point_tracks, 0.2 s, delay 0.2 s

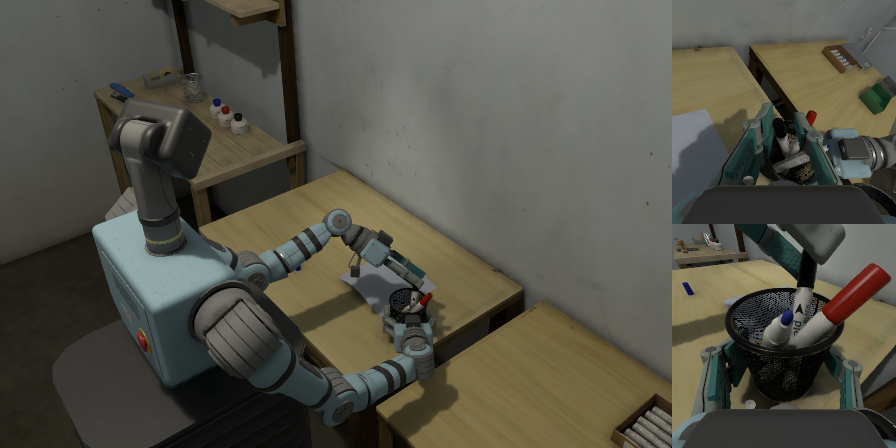R 174 225 1573, 0 -27 96, 100 -3 -1, 86. L 189 130 1544, 81 57 10, -3 22 -97, 27. Camera 1139, -3 -82 -58
0: (412.1, 337.0, 1.457)
1: (384.8, 316.2, 1.574)
2: (428.5, 314.8, 1.572)
10: (373.7, 248.8, 1.531)
11: (415.1, 280.4, 1.521)
12: (413.4, 274.4, 1.566)

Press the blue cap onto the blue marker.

0: (412.1, 337.4, 1.458)
1: (386.4, 316.5, 1.574)
2: (426.9, 315.3, 1.573)
10: (372.7, 245.9, 1.531)
11: (414.1, 277.7, 1.519)
12: (412.4, 271.5, 1.567)
